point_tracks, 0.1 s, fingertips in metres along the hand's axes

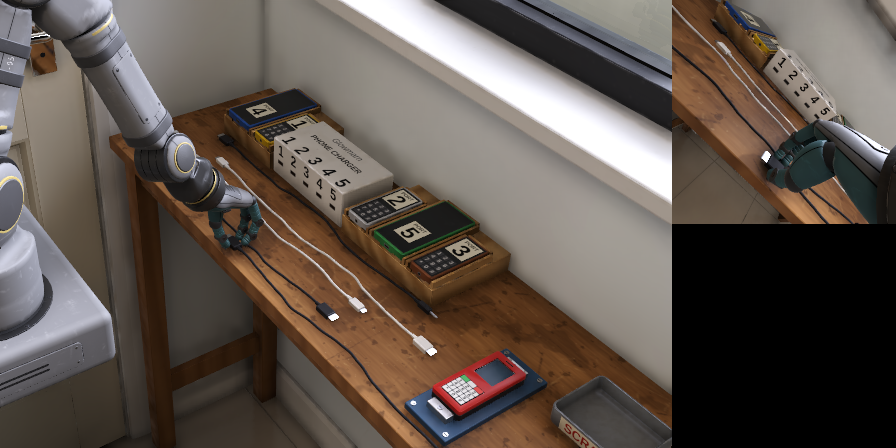R -153 22 1420, -5 80 60, 81 -33 49, 14, tips 13 27 105, 18 53 105, 3 54 106. Base. Camera 1689, 5 -80 -60
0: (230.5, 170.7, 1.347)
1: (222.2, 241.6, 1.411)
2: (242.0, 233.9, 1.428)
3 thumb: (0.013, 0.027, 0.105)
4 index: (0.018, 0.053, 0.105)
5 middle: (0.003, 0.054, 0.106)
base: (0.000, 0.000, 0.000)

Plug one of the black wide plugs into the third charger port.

0: (230.0, 172.3, 1.348)
1: (225.4, 241.7, 1.415)
2: (237.0, 237.3, 1.425)
3 thumb: (0.018, 0.063, 0.083)
4 index: (0.017, 0.029, 0.093)
5 middle: (0.004, 0.039, 0.099)
